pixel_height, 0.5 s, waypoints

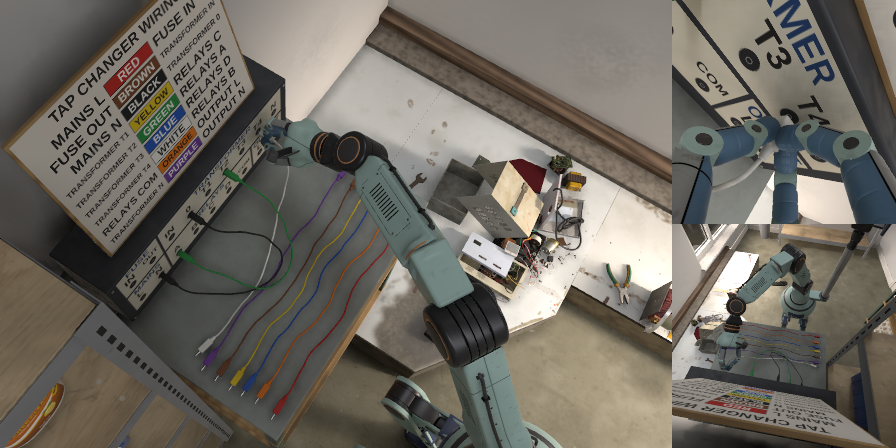R -59 1099 653, -68 56 47, 27 -41 87, 1, tips 0 -12 146, 1 0 140, -10 7 146. Base. Camera 1246, 7 92 39, 100 -7 0

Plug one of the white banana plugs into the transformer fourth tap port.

R264132146500500500499t500508496i497498498m511492493 B500500500
